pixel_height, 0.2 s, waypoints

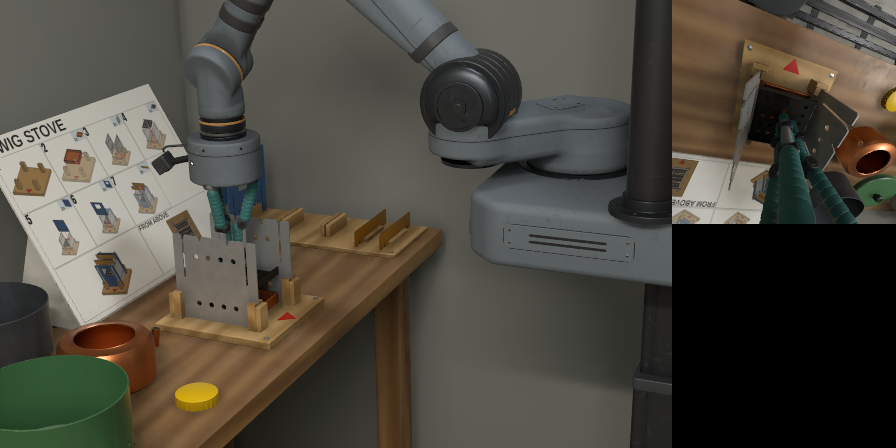R -167 572 1488, 0 100 0, 56 0 -83, 4. Base. Camera 638, -1 32 95, 100 3 0

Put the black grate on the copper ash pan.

R232270066500500500516
